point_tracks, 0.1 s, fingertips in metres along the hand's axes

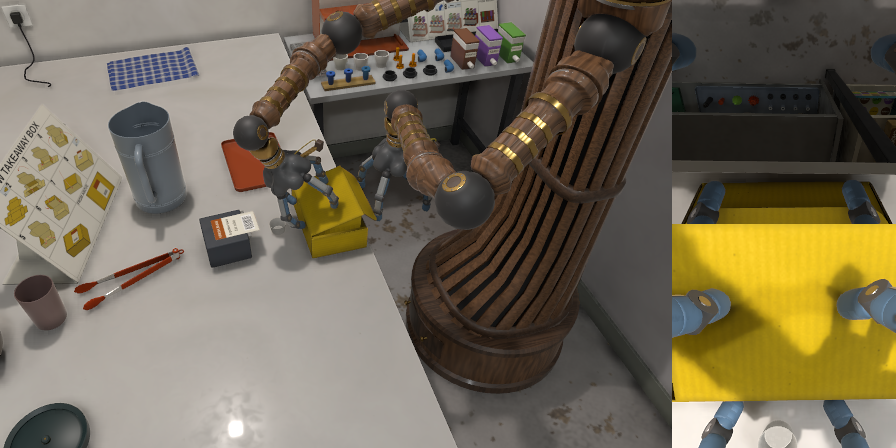R -63 -62 1496, 48 53 70, -40 84 -37, 122, tips 0 -70 179, 69 0 179, -3 72 179, -74 3 179. L 159 -84 1559, 0 72 69, 87 34 -35, 177, tips 0 99 178, 100 0 179, 2 -98 179, -96 2 180. Base. Camera 1836, 0 -72 -69
0: (287.4, 173.4, 1.412)
1: (322.3, 178.4, 1.522)
2: (300.4, 222.1, 1.470)
3 thumb: (0.000, -0.070, 0.179)
4 index: (0.069, 0.000, 0.179)
5 middle: (-0.003, 0.072, 0.179)
6 ring: (-0.074, 0.003, 0.179)
10: (395.0, 158.8, 1.476)
11: (424.6, 204.6, 1.525)
12: (360.5, 182.3, 1.594)
13 thumb: (0.000, 0.099, 0.178)
14 index: (0.100, 0.000, 0.179)
15 middle: (0.002, -0.098, 0.179)
16 ring: (-0.096, 0.002, 0.180)
base: (0.000, 0.000, 0.000)

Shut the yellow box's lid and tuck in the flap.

0: (282.5, 174.9, 1.410)
1: (320.5, 175.7, 1.512)
2: (301.4, 221.3, 1.469)
4 index: (0.070, 0.000, 0.179)
5 middle: (0.001, 0.069, 0.179)
6 ring: (-0.069, -0.001, 0.179)
10: (391.9, 153.1, 1.460)
11: (421.0, 200.5, 1.509)
12: (355.5, 176.5, 1.576)
15 middle: (-0.001, -0.101, 0.178)
16 ring: (-0.100, -0.002, 0.179)
